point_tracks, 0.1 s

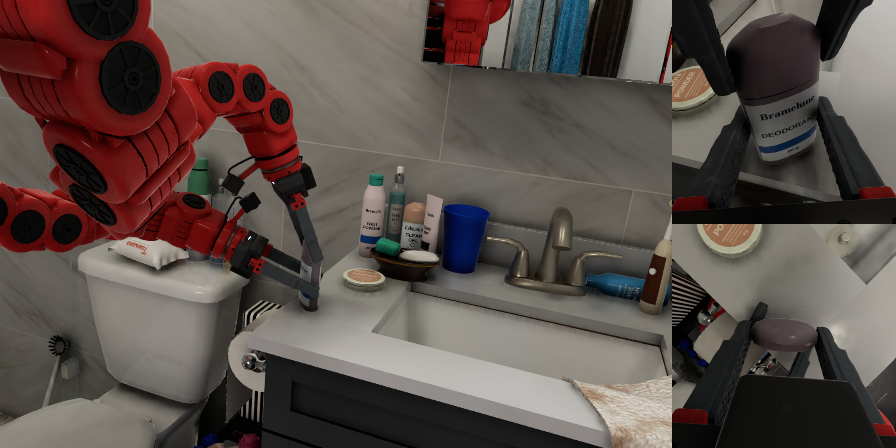R -42 38 988, 30 87 39, 31 30 -90, 54. L -38 98 1006, 89 45 6, -7 28 -96, 53. Camera 1314, 8 -95 -29
0: (285.7, 180.6, 0.941)
1: (303.7, 239.0, 1.021)
2: (316.0, 254.1, 0.954)
10: (247.6, 249.7, 0.999)
11: (309.8, 289.8, 0.971)
12: (314.4, 273.6, 1.041)

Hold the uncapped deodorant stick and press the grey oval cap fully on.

0: (285.8, 188.8, 0.945)
1: (303.9, 247.6, 1.021)
2: (314.6, 261.1, 0.962)
10: (247.6, 249.6, 0.998)
11: (310.0, 288.8, 0.976)
12: (314.2, 274.6, 1.036)
